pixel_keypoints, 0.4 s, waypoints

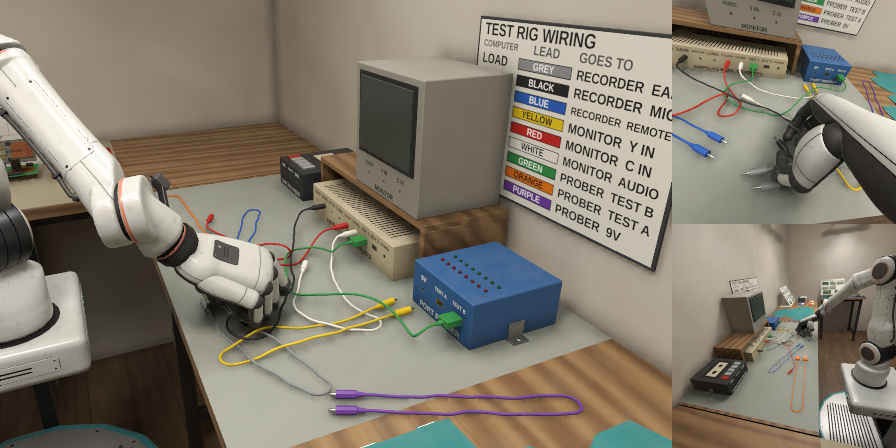R -150 139 970, -3 68 74, 100 -2 5, 9, tips 24 45 155, 25 88 156, 9 62 105, -14 57 94, -30 56 85. Base. Camera 519, 0 -92 -40

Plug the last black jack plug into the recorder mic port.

R404560505404626505418625504t500500500i500500500m500500500r500500500l500500500 B500500500
